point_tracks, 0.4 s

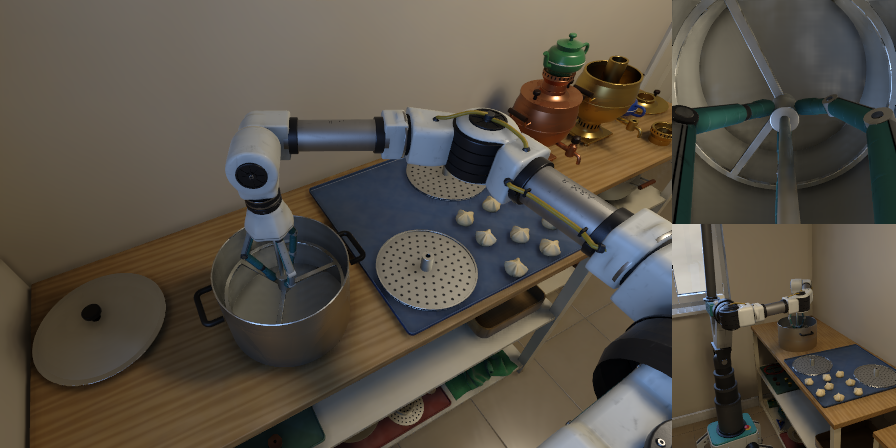R -109 105 827, 5 69 72, 100 -6 -1, 22, tips 0 -17 199, 15 9 199, -16 10 200. Base. Camera 799, -4 -69 -72
0: (271.7, 235.2, 0.740)
1: (271.1, 275.2, 0.827)
2: (291.9, 274.0, 0.827)
3: (0.000, -0.017, 0.199)
4: (0.015, 0.009, 0.199)
5: (-0.016, 0.010, 0.200)
base: (0.000, 0.000, 0.000)

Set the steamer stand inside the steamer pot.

0: (277.6, 261.7, 0.796)
1: (279.7, 296.3, 0.883)
2: (292.4, 295.5, 0.883)
3: (0.000, -0.004, 0.195)
4: (-0.004, 0.000, 0.192)
5: (0.004, -0.001, 0.192)
